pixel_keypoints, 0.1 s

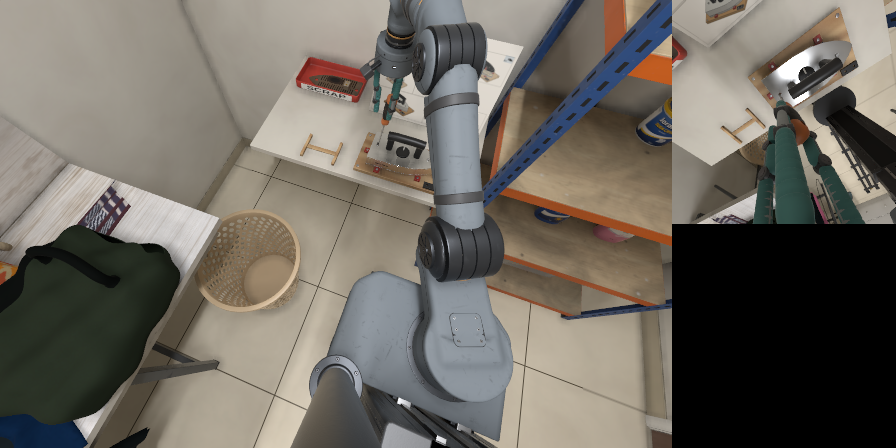R 145 -335 811, 1 40 92, 98 19 -9, 38. Base. Camera 829, 0 -40 -92

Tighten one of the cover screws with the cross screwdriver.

R556273503542324506554335498
